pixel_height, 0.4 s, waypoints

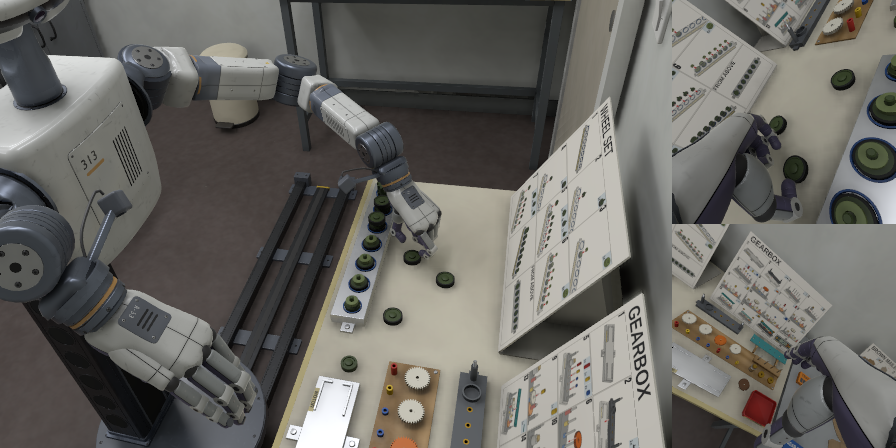R -200 536 358, 0 100 0, 96 0 -26, 96, tips 15 -12 123, 21 106 124, 4 106 125, -13 107 122, -28 104 102. L 76 845 847, 0 100 0, -63 0 77, 25, tips 16 -19 106, 16 -75 107, 6 -43 74, -10 -40 66, -22 -39 59. Base. Camera 872, -6 67 74, 100 9 0

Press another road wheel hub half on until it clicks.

R195382336 L412258001500500500501t500500500i500500500m500500500r500500500l500500500 B500500500
